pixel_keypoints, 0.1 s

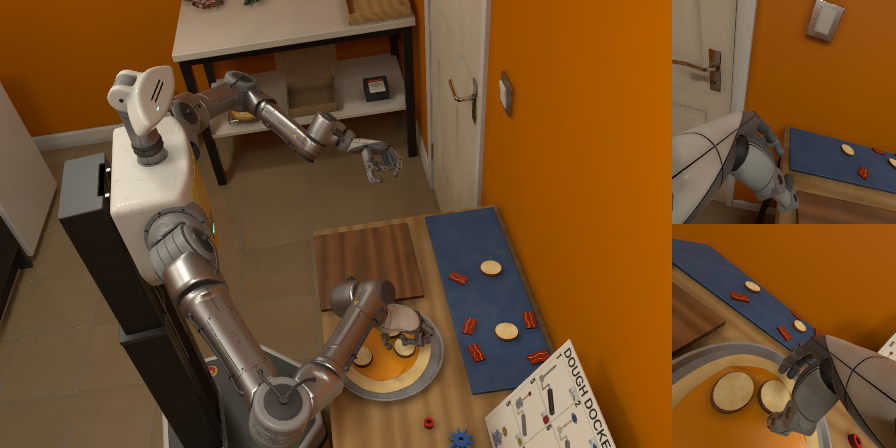R 164 279 1536, 12 71 70, 99 -15 -2, 59, tips 12 13 134, 26 88 136, 7 89 135, -11 44 71. L 148 -127 1816, 40 92 -7, -90 37 -23, 17, tips 16 -27 123, 18 -74 124, 7 -47 80, -11 -43 71. Base. Camera 1330, -12 -71 -70

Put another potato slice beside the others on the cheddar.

R575605502559656502595649502t500498500i500503500m500502500r500500499 L534374500546434500555429499t500500500i499500500m499500500r500500500 B500500500
